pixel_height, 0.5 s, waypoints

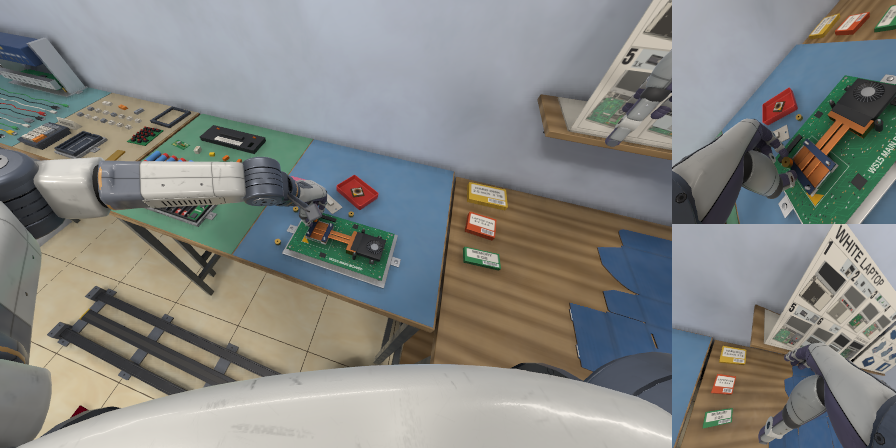R 416 195 325, 0 100 0, 73 0 69, 96, tips 15 -12 123, 21 106 124, 4 106 125, -13 107 122, -28 104 102. L -56 503 387, -1 100 0, -61 -1 -79, 11, tips 15 -29 124, 15 -65 125, 7 -43 74, -10 -40 66, -22 -39 60. Base. Head -5 54. Camera 562, 0 81 59, 100 0 0

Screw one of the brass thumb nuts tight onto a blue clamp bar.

R627120367 L314216060501371500499t501500500i500500500m500500500r500500500l500500500 B500500500
